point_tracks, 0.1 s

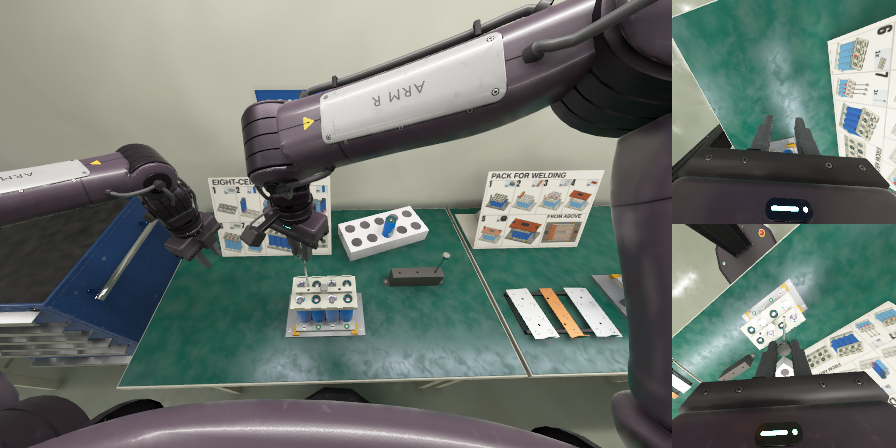R -73 59 479, 0 66 75, -88 -36 32, 19. L -334 90 602, 0 66 75, 32 -71 63, 31. Base. Camera 739, 0 -66 -75
0: (293.3, 211.5, 0.389)
1: (308.7, 254.5, 0.473)
2: (293.5, 247.2, 0.485)
10: (188.8, 227.7, 0.512)
11: (216.8, 249.1, 0.618)
12: (204.2, 264.2, 0.587)
base: (0.000, 0.000, 0.000)

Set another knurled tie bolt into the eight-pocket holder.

0: (292.2, 213.8, 0.389)
1: (304.1, 254.6, 0.475)
2: (296.3, 250.8, 0.482)
10: (188.7, 227.7, 0.512)
11: (216.7, 249.1, 0.618)
12: (204.1, 264.2, 0.587)
